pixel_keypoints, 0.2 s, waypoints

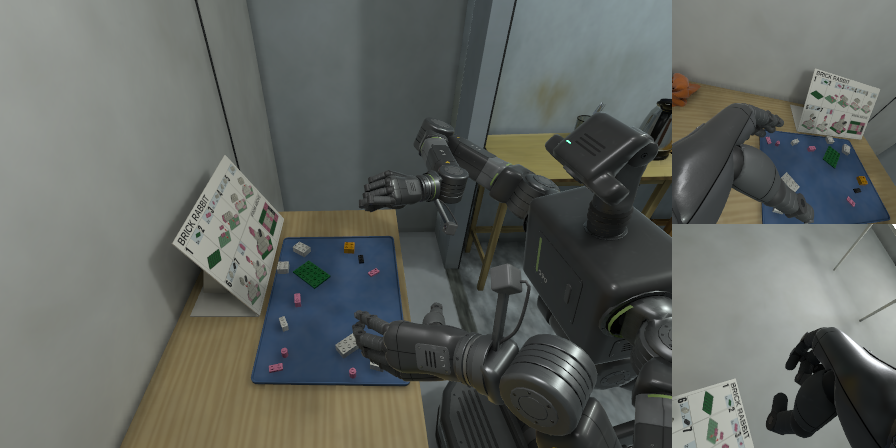R 52 -36 802, -92 26 31, -34 -9 -94, 18, tips 16 23 106, 17 69 107, 6 43 73, -10 40 65, -22 39 59. L 94 136 549, -4 -10 99, 99 -14 3, 96, tips 15 12 123, 21 -106 124, 4 -106 125, -13 -107 122, -28 -104 102. Camera 789, -6 -78 -62

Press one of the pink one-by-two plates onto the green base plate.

R572458532529491546521489544t500499501i499502500m500500501r500500501l500500501 L583686500599625500524641500
